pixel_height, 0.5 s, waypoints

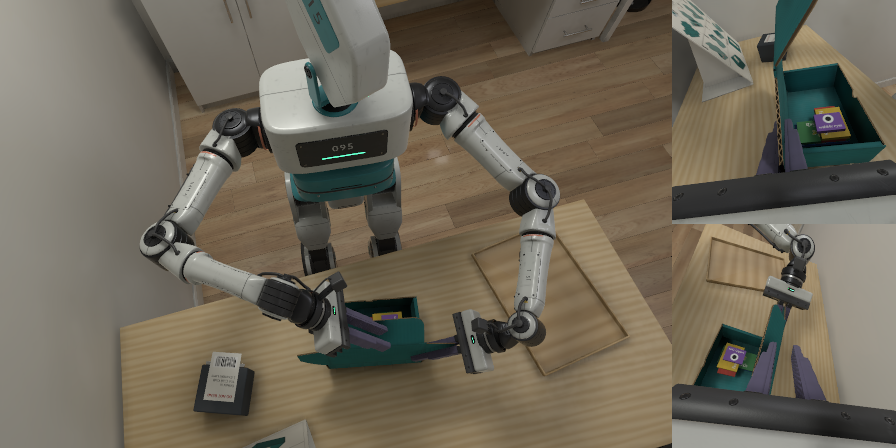R 26 895 164, 69 71 -14, 12 -30 -95, 25. L 114 1056 153, -81 57 -11, -11 3 99, 4. Base. Camera 1174, -7 90 43, 100 7 0

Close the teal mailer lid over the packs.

R379334201460499495501 L416355118503497500496 B500500500
